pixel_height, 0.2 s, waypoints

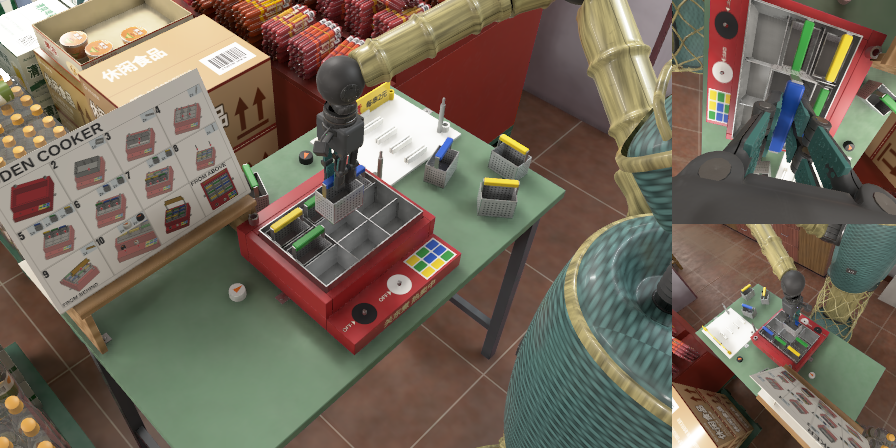R 6 960 985, 0 100 -1, -68 0 73, 16. Base. Camera 1233, 0 75 66, 100 0 0

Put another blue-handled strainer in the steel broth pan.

R341179238500498500484 B500500500
